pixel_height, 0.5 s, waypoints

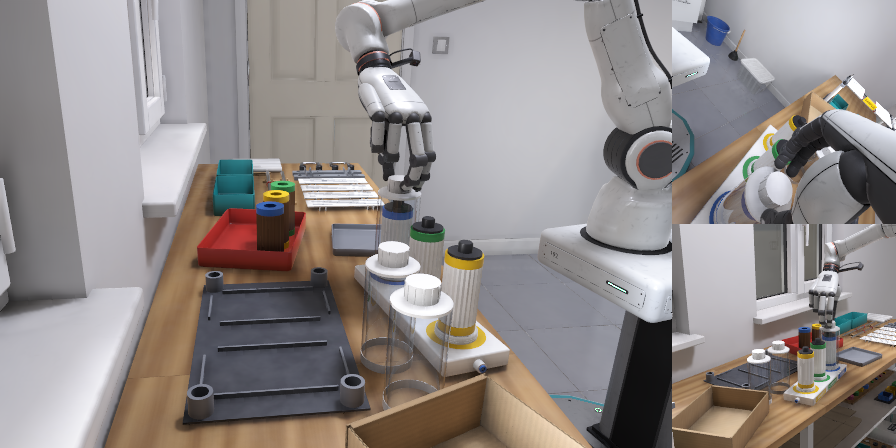R 125 252 988, -1 100 -1, 43 -1 -90, 56, tips 21 28 176, 33 105 178, 9 105 178, -14 57 94, -30 56 84. Base. Camera 484, 1 33 94, 100 -3 0

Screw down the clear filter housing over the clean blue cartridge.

R399176230501493498499t500501500i500499500m500499500r500500500l500500499 B500500500
